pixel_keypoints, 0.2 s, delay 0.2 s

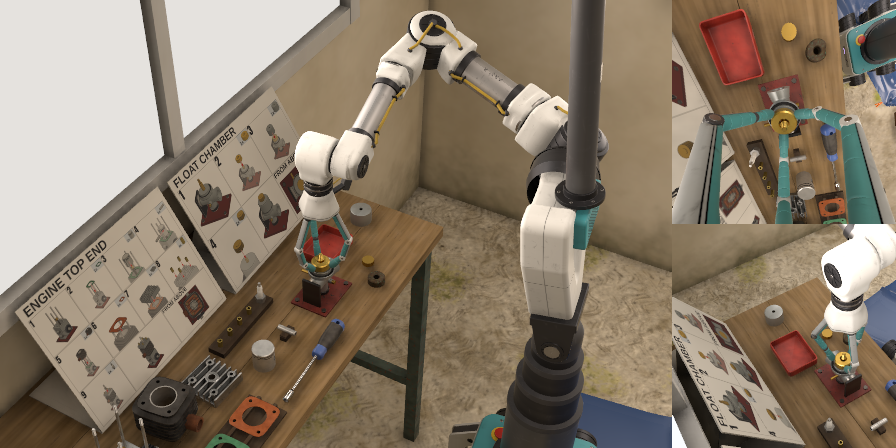R -33 81 2116, 1 76 65, 27 63 -73, 35, tips 0 -24 198, 20 12 199, -21 12 199. Camera 1544, -1 -76 -65

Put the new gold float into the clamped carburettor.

R483491500481540501487568499t500497500i503501500m498502500
